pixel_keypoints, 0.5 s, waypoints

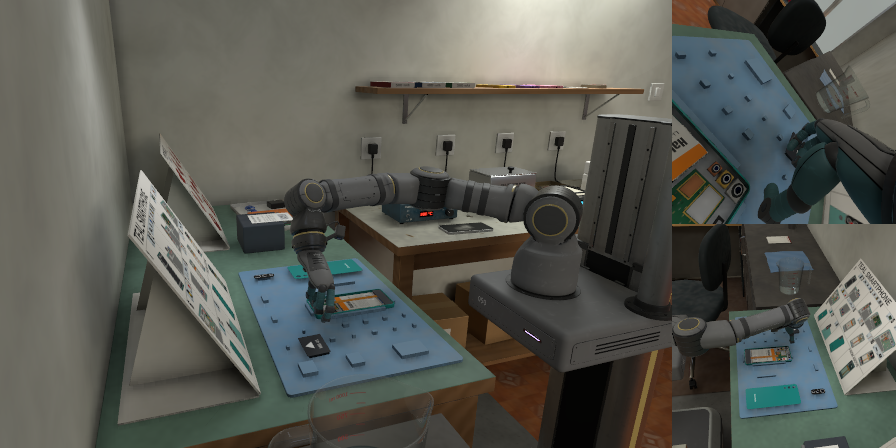R -33 165 881, -12 95 30, 34 32 -88, 31, tips 13 10 92, 13 70 93, 6 37 63. Base. Camera 452, 1 -95 -30

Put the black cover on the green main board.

R478575405469655424480683416t500498500i500501500m500500500 B500500500
